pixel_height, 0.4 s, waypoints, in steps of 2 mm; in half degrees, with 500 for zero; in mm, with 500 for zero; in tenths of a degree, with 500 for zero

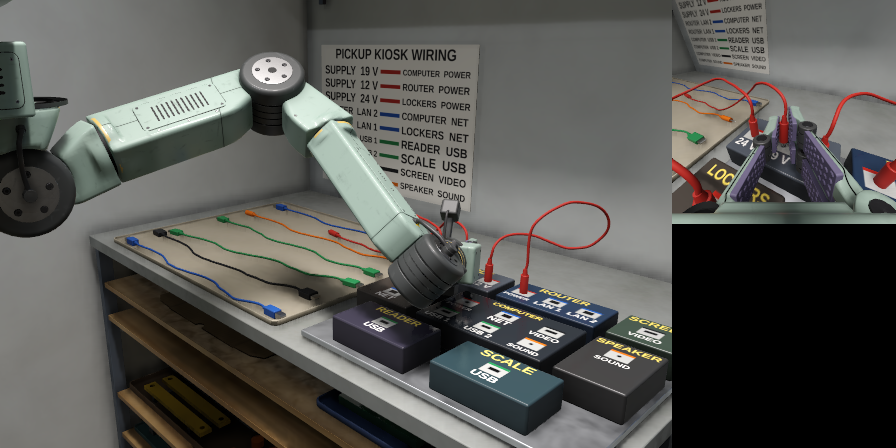R 199 320 927, 37 22 90, 92 -1 -38, 11. Base. Camera 1207, 0 28 96, 100 1 0

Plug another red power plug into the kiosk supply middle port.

R461256441500501501496 B500500500
